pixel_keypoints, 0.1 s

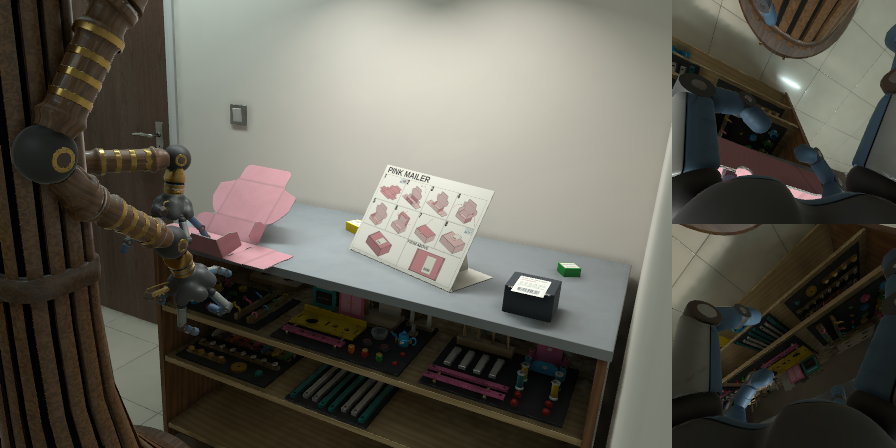R -361 248 1608, 14 72 67, 35 -68 65, 176, tips 0 -56 177, 140 0 160, 0 140 160, -35 0 132. L -503 83 1754, -14 97 19, -69 4 -72, 195, tips 0 141 158, 34 0 132, -1 -141 160, -34 0 132. Base. Camera 1447, 4 -96 -29

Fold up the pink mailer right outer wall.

R356590501350677499387592503i500500500m500500500r501500500 L340489506299544498362548501t500500501i500500500m503510507r500500500 B500500500
